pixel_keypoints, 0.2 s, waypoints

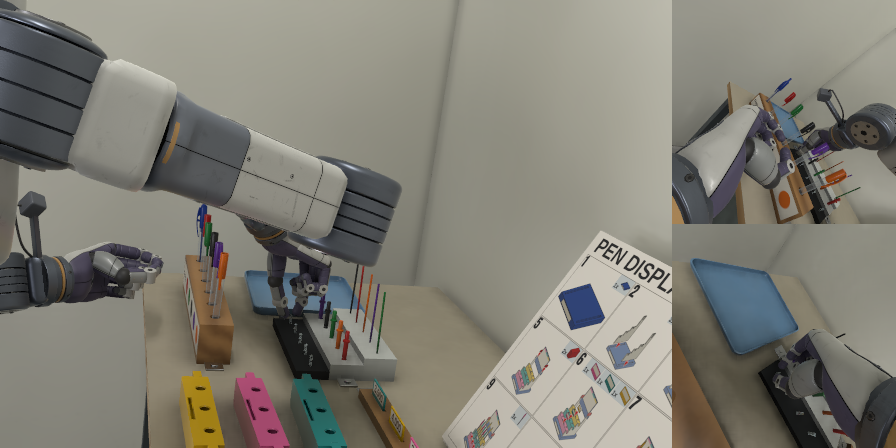R -67 126 1292, -8 97 21, 73 -9 68, 2, tips 15 34 124, 16 60 125, 6 44 75, -10 40 66, -22 40 60. L -234 63 1191, 97 16 18, 14 25 -96, 3, tips 18 -34 106, 18 -61 108, 6 -43 74, -10 -40 66, -21 -40 59. Camera 1245, 13 -96 -23

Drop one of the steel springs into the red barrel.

R460514501447633499461630502t500500500i500501500m500500500r500500500l500500500 L240548500329572498329562502t500500500i499500500m500500499r500500500l500500500
